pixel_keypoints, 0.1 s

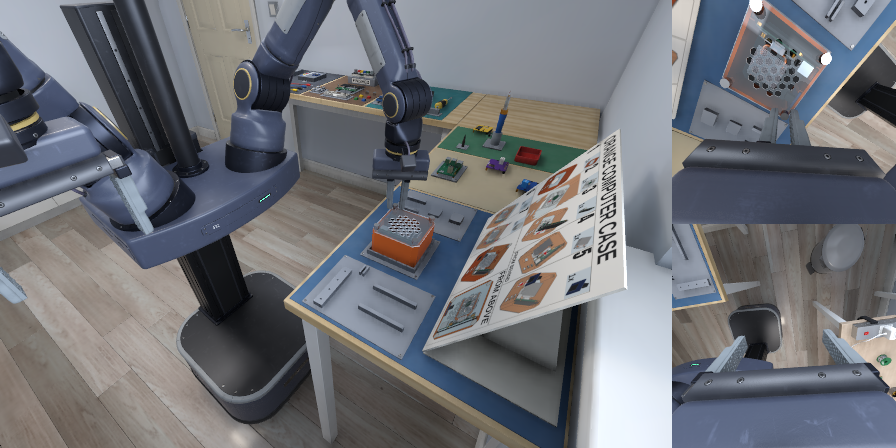R -261 28 317, 3 78 63, -62 51 -60, 110. L 136 -48 694, 4 78 62, -99 -6 13, 16. Base. Camera 484, -4 -78 -62

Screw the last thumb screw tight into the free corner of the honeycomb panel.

R166375500311493500170599500 L564394501552470490566465511 B500500500
